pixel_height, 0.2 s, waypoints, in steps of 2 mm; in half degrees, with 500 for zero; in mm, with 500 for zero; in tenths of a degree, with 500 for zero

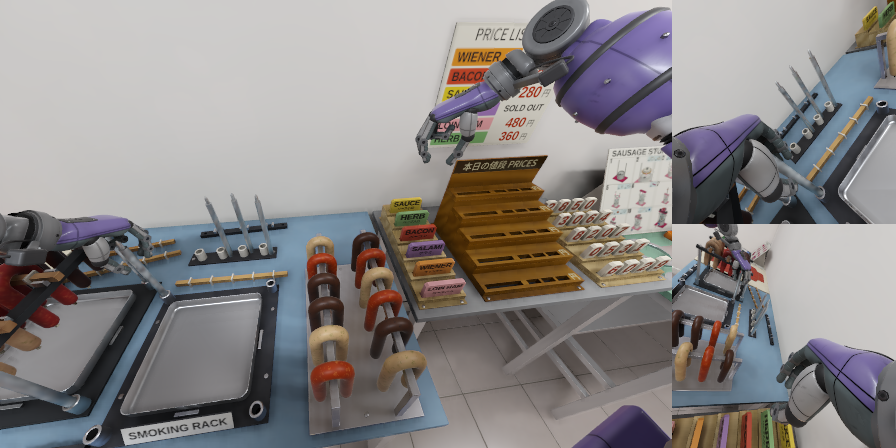R 217 197 452, 0 100 0, -92 0 40, 30, tips 15 24 124, 24 70 125, 7 69 125, -10 40 66. L -413 352 303, -2 100 7, -22 6 -97, 28, tips 15 -25 124, 24 -68 125, 7 -69 125, -10 -41 62. Base. Camera 1312, 0 64 76, 100 0 0

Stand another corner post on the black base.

R438156558500500500501t500501500i500500500m500500500r500500500 L133259480500500500501t500500500i500499499m500499500r500501504 B500500500
